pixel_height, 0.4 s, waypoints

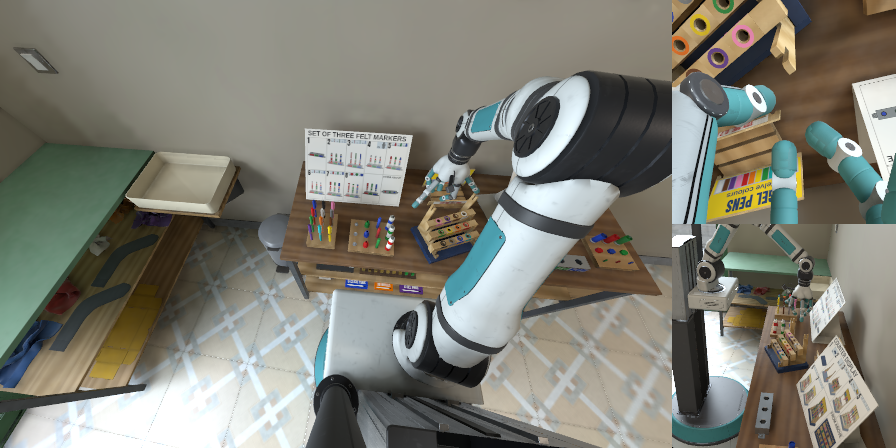R 356 620 498, 2 100 -5, -26 5 97, 30, tips 0 -23 147, 112 -37 130, 14 19 147, -13 18 147, -113 -36 129. Base. Camera 844, 0 86 51, 100 0 0

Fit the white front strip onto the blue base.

R459179214503516501486t500509497i499500500m495492497r506492497l502501501
